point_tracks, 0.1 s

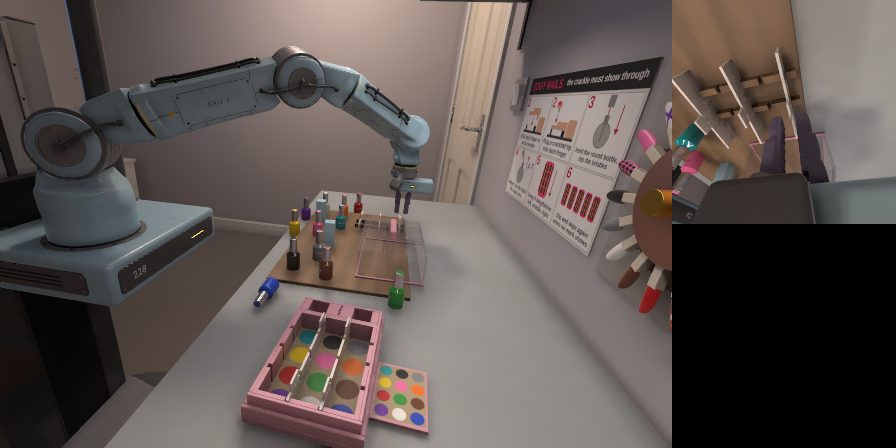R 173 -42 888, -6 93 35, 98 12 -14, 12. Base. Camera 342, 6 -93 -36
0: (404.3, 163.9, 0.845)
1: (392.3, 207.0, 0.890)
2: (404.1, 208.3, 0.886)
base: (0.000, 0.000, 0.000)

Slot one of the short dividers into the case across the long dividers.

0: (403.6, 168.8, 0.850)
1: (392.0, 211.6, 0.893)
2: (403.8, 212.9, 0.889)
